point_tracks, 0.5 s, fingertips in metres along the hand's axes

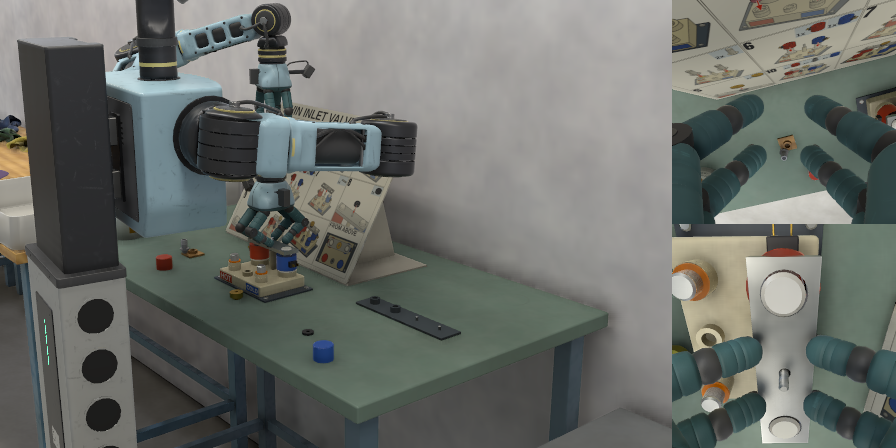R -121 46 1751, 0 97 26, 79 -16 60, 21, tips 19 -18 108, 19 19 108, -19 19 108, -19 -18 108. L -131 -206 1938, 1 96 27, 35 25 -90, 24, tips 19 20 131, 19 -20 131, -19 -19 131, -19 19 131. Base. Camera 1354, -1 -96 -27
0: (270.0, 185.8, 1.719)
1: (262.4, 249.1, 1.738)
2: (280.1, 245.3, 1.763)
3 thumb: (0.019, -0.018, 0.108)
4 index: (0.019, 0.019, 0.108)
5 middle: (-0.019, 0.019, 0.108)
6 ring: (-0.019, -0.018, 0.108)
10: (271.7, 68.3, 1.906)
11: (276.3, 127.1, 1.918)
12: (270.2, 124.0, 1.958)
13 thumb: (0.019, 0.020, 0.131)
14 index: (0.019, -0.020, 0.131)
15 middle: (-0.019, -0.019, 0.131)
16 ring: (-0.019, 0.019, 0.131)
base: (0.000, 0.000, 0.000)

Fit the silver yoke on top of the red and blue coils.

0: (269.9, 187.9, 1.720)
1: (265.7, 250.4, 1.744)
2: (277.0, 247.9, 1.759)
3 thumb: (0.019, -0.017, 0.108)
4 index: (0.019, 0.019, 0.109)
5 middle: (-0.019, 0.020, 0.108)
6 ring: (-0.019, -0.018, 0.107)
10: (271.6, 68.3, 1.906)
11: (276.2, 127.1, 1.918)
12: (270.2, 124.0, 1.958)
13 thumb: (0.019, 0.020, 0.132)
